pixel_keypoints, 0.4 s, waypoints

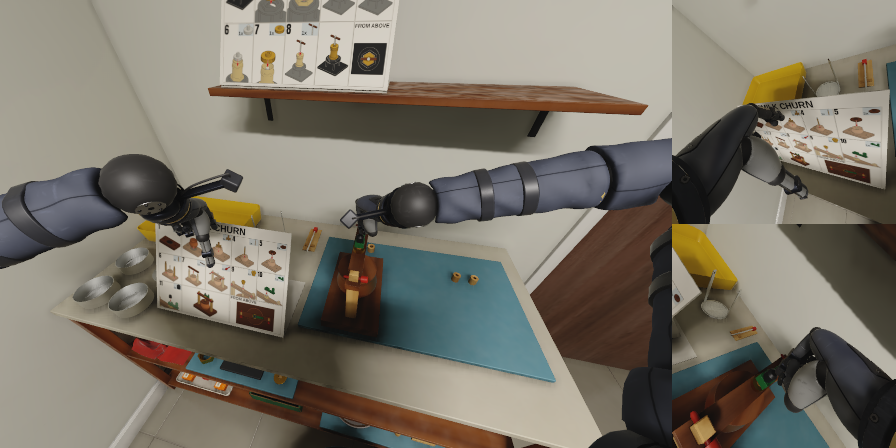R 67 16 568, -6 62 78, -30 -76 58, 0, tips 22 44 80, 17 48 124, 6 44 75, -10 40 66, -22 38 60. L -270 39 480, 0 78 63, 41 57 -71, 96, tips 15 13 123, 24 -106 124, 6 -106 125, -10 -40 66, -21 -39 59. Base. Camera 648, 0 -78 -63

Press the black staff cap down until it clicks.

R533465517t500500500i500500500m500500500r500500500l500500500 Lt500500500i500501500m500500500r500500500l500500500 B500500500
